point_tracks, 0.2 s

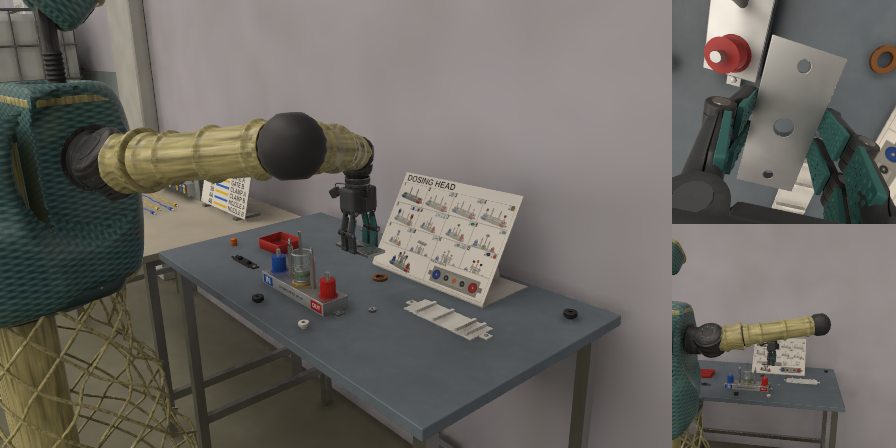R 60 48 1508, 4 95 30, 80 -21 57, 56. Base. Camera 668, -4 -95 -30
0: (357.2, 196.2, 1.472)
1: (346.9, 245.1, 1.486)
2: (370.0, 238.4, 1.529)
base: (0.000, 0.000, 0.000)

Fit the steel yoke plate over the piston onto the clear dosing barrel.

0: (339.1, 183.8, 1.485)
1: (329.7, 232.2, 1.500)
2: (351.2, 226.5, 1.540)
